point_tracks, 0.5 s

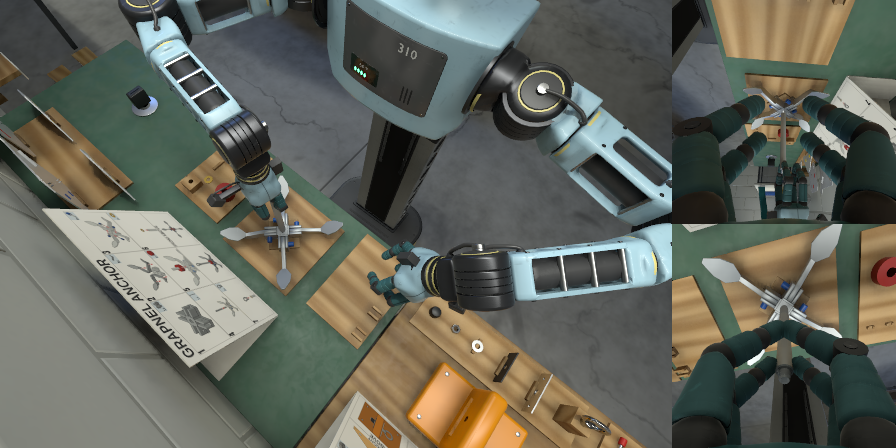R -146 -40 701, -3 38 92, -60 -74 29, 0, tips 19 -5 129, 19 5 130, -19 13 131, -19 -13 130. L 95 89 621, -40 9 91, -58 74 -33, 30, tips 18 23 131, 19 -23 131, -19 -24 131, -19 23 131. Base. Camera 843, 3 -38 -92
0: (253.6, 174.1, 0.590)
1: (267.6, 207.1, 0.698)
2: (262.4, 200.2, 0.704)
3: (0.019, -0.005, 0.129)
4: (0.019, 0.005, 0.130)
5: (-0.019, 0.013, 0.131)
6: (-0.019, -0.013, 0.130)
10: (428.9, 274.5, 0.512)
11: (379.0, 282.0, 0.613)
12: (393.2, 260.7, 0.629)
13: (0.018, 0.023, 0.131)
14: (0.019, -0.023, 0.131)
15: (-0.019, -0.024, 0.131)
16: (-0.019, 0.023, 0.131)
base: (0.000, 0.000, 0.000)

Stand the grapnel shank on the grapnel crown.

0: (254.5, 164.3, 0.600)
1: (262.7, 198.5, 0.708)
2: (268.7, 191.6, 0.715)
3: (0.019, 0.011, 0.119)
4: (0.019, -0.021, 0.112)
5: (-0.019, -0.017, 0.114)
6: (-0.019, 0.016, 0.114)
10: (428.8, 274.5, 0.512)
11: (378.9, 282.0, 0.613)
12: (393.2, 260.8, 0.629)
